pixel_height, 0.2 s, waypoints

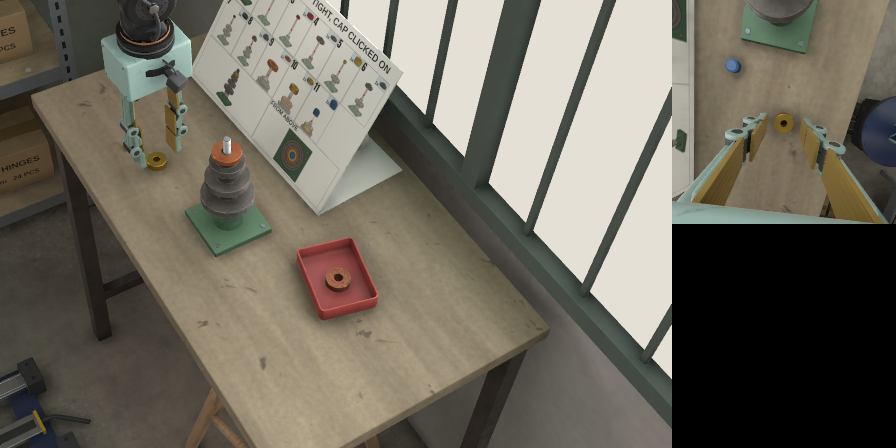R -218 1326 1222, 0 100 -1, -80 0 -60, 56. Camera 1379, 6 78 62, 100 -7 0

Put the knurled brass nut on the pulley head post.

R154145048501501500500
